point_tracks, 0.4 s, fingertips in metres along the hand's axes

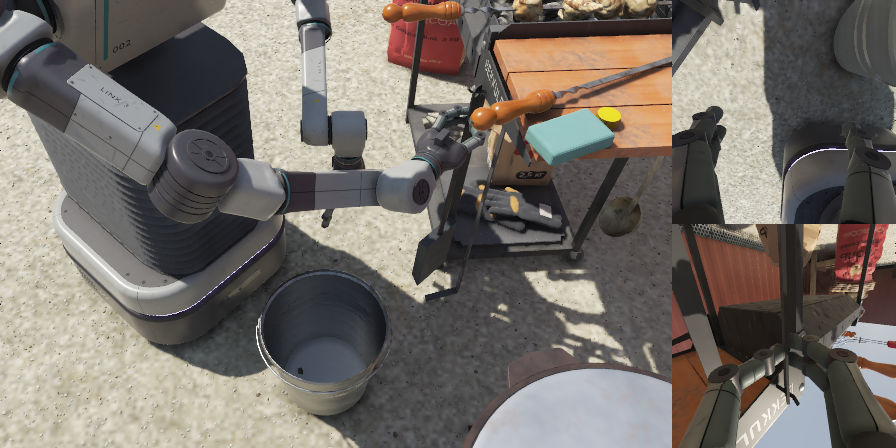R 260 -205 1160, 60 -62 51, -80 -47 37, 0, tips 0 -6 142, 12 9 145, -12 8 145. L 25 -48 1414, -1 63 78, -66 58 -47, 126, tips 0 75 145, 12 -74 147, -12 -74 147. Camera 1378, 0 -63 -78
0: (437.4, 152.6, 1.099)
1: (473.3, 120.0, 1.156)
2: (464.2, 115.9, 1.163)
3 thumb: (0.000, -0.006, 0.142)
4 index: (0.012, 0.009, 0.145)
5 middle: (-0.012, 0.008, 0.145)
10: (346.8, 167.5, 1.321)
11: (325.1, 220.7, 1.380)
12: (365.3, 186.0, 1.449)
13 thumb: (0.000, 0.075, 0.145)
14 index: (0.012, -0.074, 0.147)
15 middle: (-0.012, -0.074, 0.147)

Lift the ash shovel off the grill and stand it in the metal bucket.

0: (431.1, 149.7, 1.092)
1: (467.5, 117.1, 1.149)
2: (458.4, 113.0, 1.157)
3 thumb: (0.000, 0.014, 0.130)
4 index: (0.012, -0.013, 0.133)
5 middle: (-0.012, -0.014, 0.133)
10: (346.7, 167.5, 1.321)
11: (325.1, 220.7, 1.380)
12: (365.3, 185.9, 1.449)
